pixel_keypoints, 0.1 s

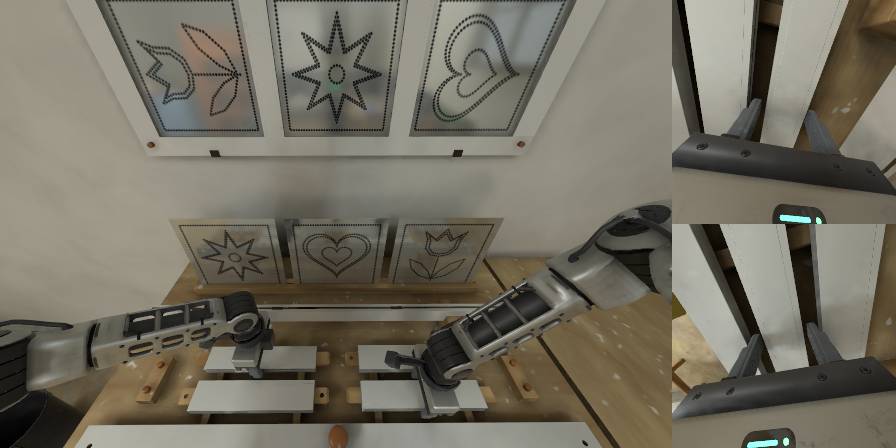R 193 381 505, 0 79 61, 0 -61 79, 62. L -187 335 563, 0 79 61, 0 -61 79, 62. Base. Head 0 38. Camera 1370, 0 -79 -61

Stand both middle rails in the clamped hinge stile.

R597724516589787516578722513 L416665516431675513423727515 B500500500 E500501
